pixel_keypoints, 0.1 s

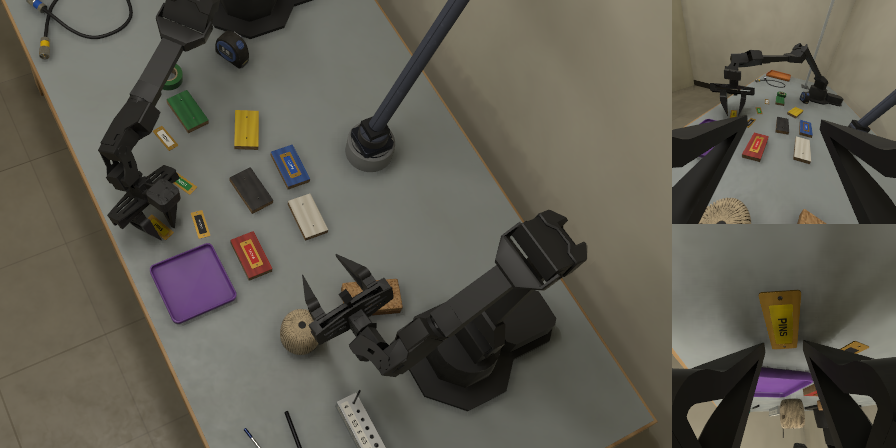R -333 11 1755, 33 71 62, 63 -66 42, 35. L -21 81 1537, -53 -70 49, 84 -51 18, 66. Camera 1603, 11 -46 -88

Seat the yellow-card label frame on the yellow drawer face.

R301440500321518501337497498 L524648500508550500465589500
